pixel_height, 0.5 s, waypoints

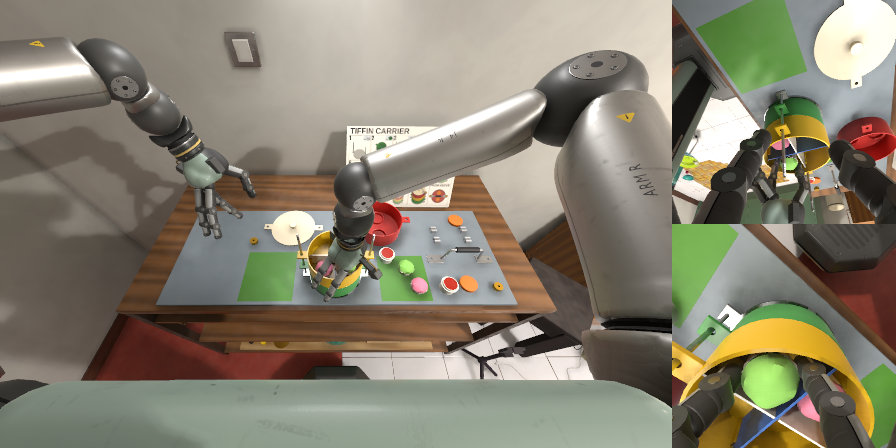R 28 558 282, -2 100 5, -71 2 -70, 38, tips 0 -41 146, 23 93 137, 0 15 156, -23 93 137. L -236 412 378, 36 93 -10, 42 -6 90, 45, tips 0 44 145, 23 -92 137, 0 -18 157, -23 -92 137. Base. Head 0 52. Camera 694, 0 79 61, 100 0 0

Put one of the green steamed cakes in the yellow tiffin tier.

R345269124500499500486t500503500i500500500m500494499 L238204282t500500500i500500500m500500500r500500501 B500500500 E501500
